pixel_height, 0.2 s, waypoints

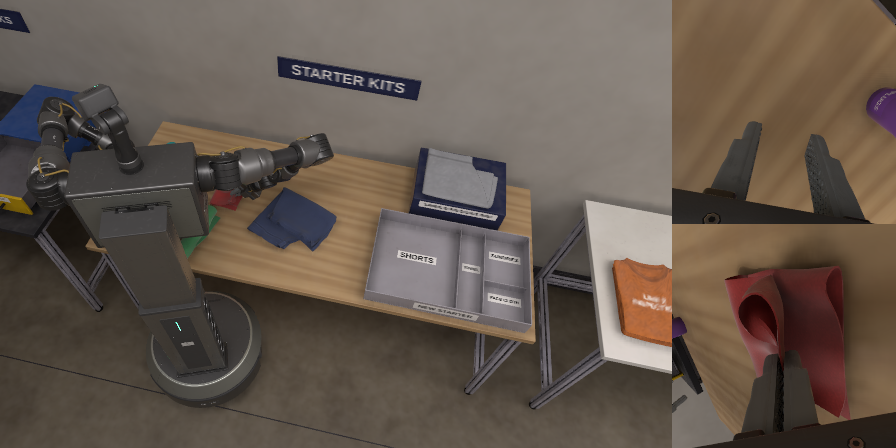R -366 1643 1326, -73 67 14, 66 74 -13, 3. L -747 1595 1263, -4 98 18, -18 -18 97, 36. Base. Camera 1681, 4 81 58, 100 -5 0

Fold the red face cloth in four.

R234194028500500500497 L137194086 B500500500
